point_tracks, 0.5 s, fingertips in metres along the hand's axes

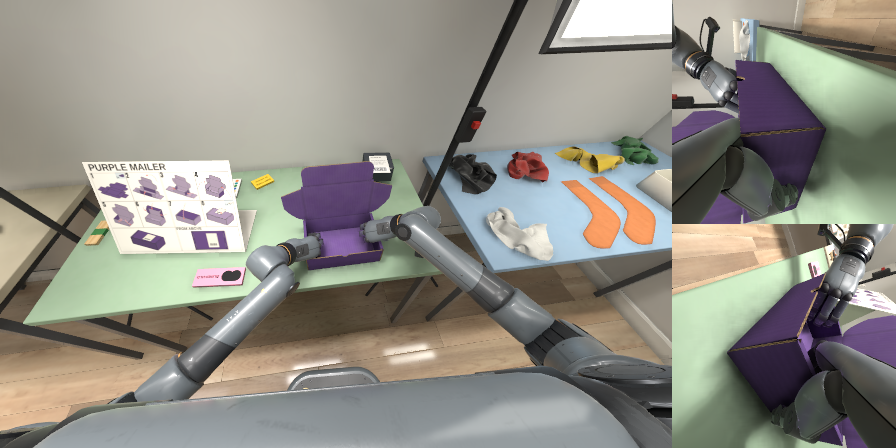R 127 43 781, 0 12 99, -99 11 -2, 4, tips 15 35 123, 24 54 123, 6 56 123, -13 56 120. L -95 71 752, -14 -14 98, -98 14 -12, 8, tips 16 -34 123, 24 -56 123, 6 -61 123, -14 -59 120. Base. Head -4 52. Camera 662, 0 -62 -79
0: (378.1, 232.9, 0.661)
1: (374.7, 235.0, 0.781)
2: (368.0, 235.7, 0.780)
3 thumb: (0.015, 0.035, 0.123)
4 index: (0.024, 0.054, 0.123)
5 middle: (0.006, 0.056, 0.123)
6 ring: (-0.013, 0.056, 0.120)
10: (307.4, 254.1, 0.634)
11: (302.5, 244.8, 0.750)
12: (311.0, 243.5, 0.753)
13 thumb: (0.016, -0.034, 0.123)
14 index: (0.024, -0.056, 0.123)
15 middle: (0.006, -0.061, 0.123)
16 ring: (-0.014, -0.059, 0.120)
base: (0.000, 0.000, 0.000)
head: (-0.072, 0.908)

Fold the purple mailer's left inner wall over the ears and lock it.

0: (378.5, 232.7, 0.666)
1: (376.0, 235.4, 0.785)
2: (367.7, 236.3, 0.785)
3 thumb: (0.015, 0.031, 0.123)
4 index: (0.024, 0.058, 0.124)
5 middle: (0.006, 0.060, 0.123)
6 ring: (-0.014, 0.060, 0.120)
10: (307.8, 255.3, 0.638)
11: (303.2, 244.7, 0.753)
12: (310.9, 243.6, 0.756)
13 thumb: (0.017, -0.035, 0.122)
15 middle: (0.006, -0.062, 0.123)
16 ring: (-0.014, -0.060, 0.121)
